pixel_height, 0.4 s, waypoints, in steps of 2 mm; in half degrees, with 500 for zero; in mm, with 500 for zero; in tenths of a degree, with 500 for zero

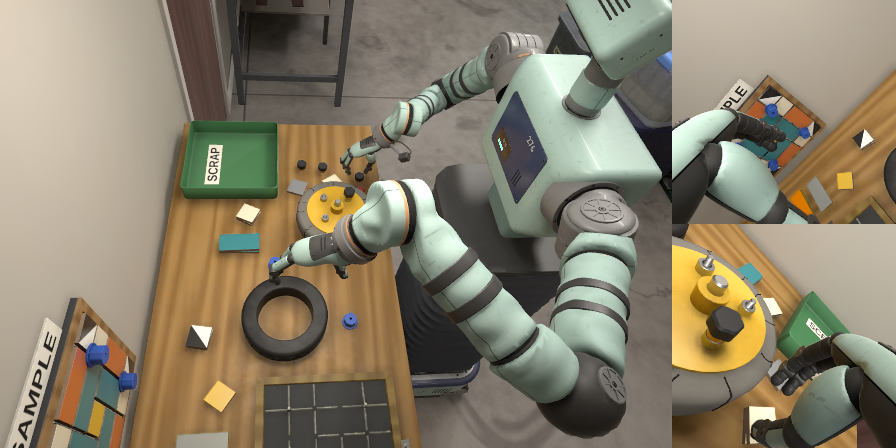R 138 894 785, 0 100 -1, -100 0 -1, 33, tips 13 16 104, 20 62 106, 5 62 105. L 14 588 305, 0 100 0, 100 0 7, 81, tips 13 10 103, 20 -89 104, 5 -89 105. Base. Camera 1898, 7 83 56, 100 -9 0

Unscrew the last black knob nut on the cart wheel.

R351181517501530500499t500501500m500500500 L310274655500500500500 B500500500
